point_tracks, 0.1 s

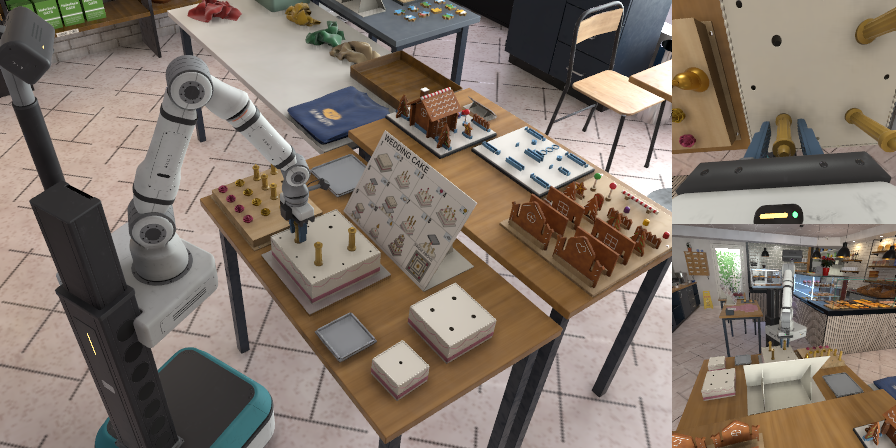R -108 26 1806, 0 76 66, 56 54 -63, 38. Base. Camera 1330, 1 -75 -66
0: (295.5, 199.5, 1.727)
1: (292.1, 226.6, 1.824)
2: (302.6, 237.8, 1.788)
base: (0.000, 0.000, 0.000)

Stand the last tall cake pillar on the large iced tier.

0: (295.5, 198.4, 1.725)
1: (292.1, 225.6, 1.822)
2: (302.5, 236.8, 1.785)
